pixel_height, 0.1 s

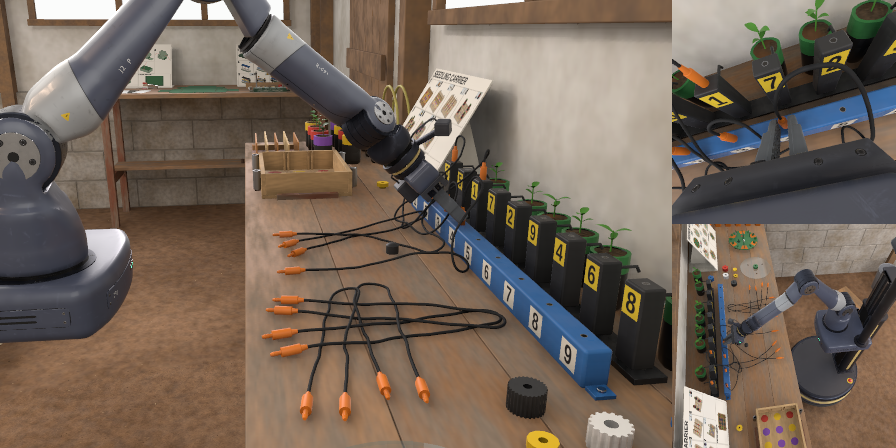R 210 306 1049, 70 71 9, 13 0 -99, 14. Base. Camera 373, 0 30 96, 100 0 0

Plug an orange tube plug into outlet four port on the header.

R456212067500500500508 B500500500
